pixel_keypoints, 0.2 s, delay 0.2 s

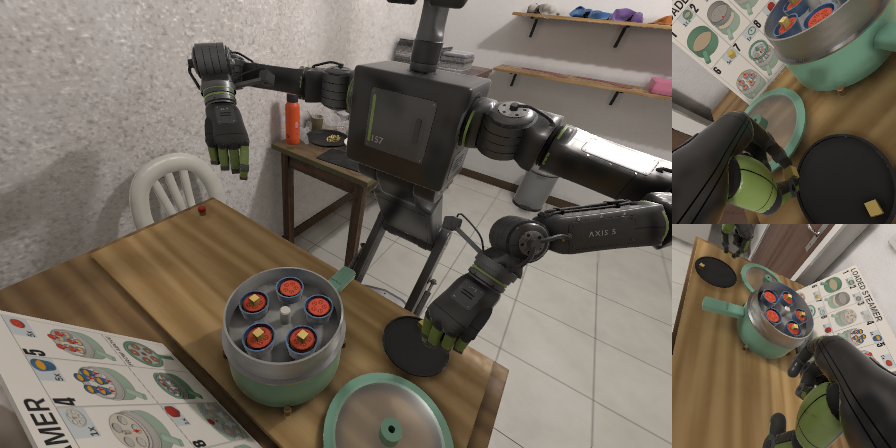R -201 -105 645, -8 81 59, 40 57 -72, 27, tips 16 18 107, 16 76 108, 6 43 74, -10 40 66, -21 39 59. L 174 204 542, -9 81 58, 80 -29 53, 2, tips 15 -34 124, 16 -59 125, 6 -44 70, -10 -40 62, -22 -39 56. Base. Camera 1378, 8 -80 -59

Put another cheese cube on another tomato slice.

R398339500402416503406433496t501500500i500500499m500500499r500500499l500500500 L578547428564623438558630441t500497499i501503499m500500500r500500500l500500500 B500500500
